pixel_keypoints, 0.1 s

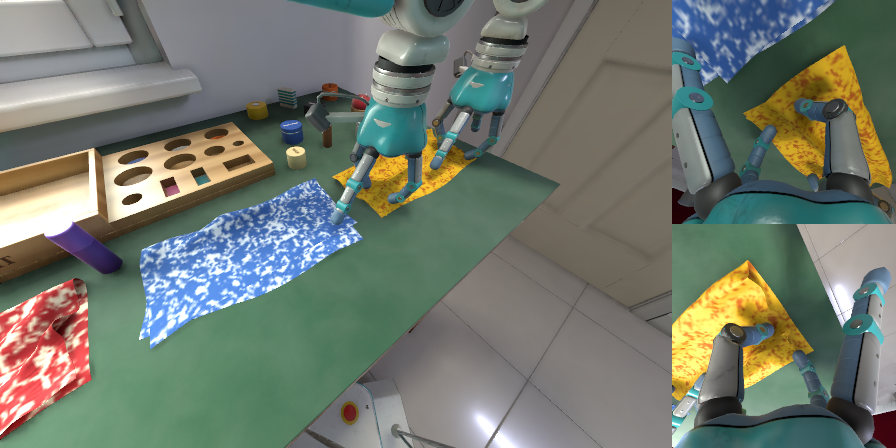R 222 -139 413, 0 67 74, 75 50 -44, 34, tips 0 -24 123, 91 0 113, 0 24 123, -96 0 108. L 66 -52 334, 0 67 75, -74 -51 45, 33, tips 0 24 123, 96 0 109, 0 -22 123, -92 0 112. Base. Head -8 48. Camera 1006, 0 -67 -74

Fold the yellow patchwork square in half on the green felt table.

R653271499606380496632393502t500502500i505500496m500499500r501500501 L561318498529435501560460495t500499500i500500500m500500501r496500496
